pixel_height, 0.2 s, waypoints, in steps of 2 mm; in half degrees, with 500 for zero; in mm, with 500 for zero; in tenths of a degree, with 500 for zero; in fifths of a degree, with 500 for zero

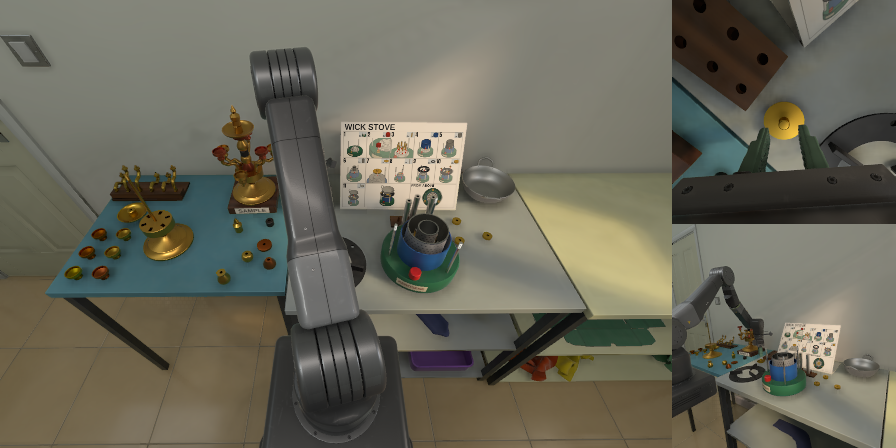R -69 735 722, 0 100 0, 81 0 -58, 34. Base. Head 0 48. Camera 1575, 0 75 67, 100 0 0

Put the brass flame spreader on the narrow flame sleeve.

R315211415 B500500500
